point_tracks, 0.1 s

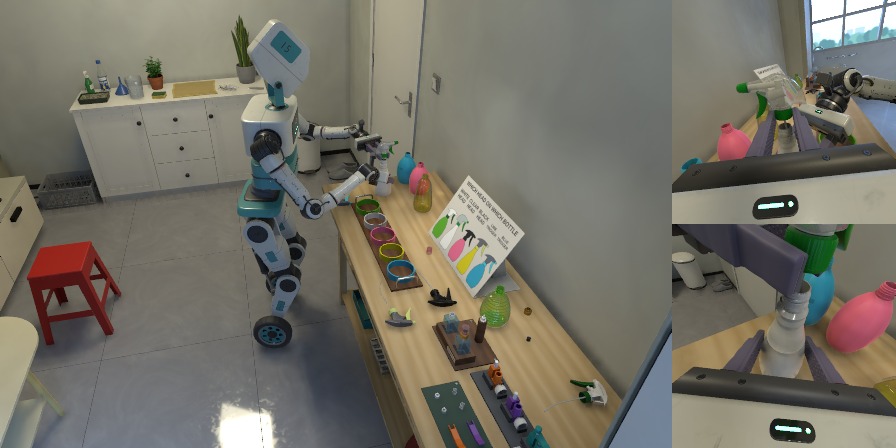R 235 -217 2355, 39 4 92, 88 25 -39, 72. L 223 -319 2269, 47 57 -67, -88 28 -37, 31. Base. Camera 1239, -2 -82 -57
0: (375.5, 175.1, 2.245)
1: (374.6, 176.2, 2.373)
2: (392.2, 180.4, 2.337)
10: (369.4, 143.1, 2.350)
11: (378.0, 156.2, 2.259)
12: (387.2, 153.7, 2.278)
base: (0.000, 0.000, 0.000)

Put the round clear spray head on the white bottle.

0: (375.5, 175.1, 2.245)
1: (375.1, 176.4, 2.373)
2: (391.7, 180.3, 2.338)
10: (369.4, 143.7, 2.352)
11: (378.5, 156.6, 2.263)
12: (386.6, 154.5, 2.279)
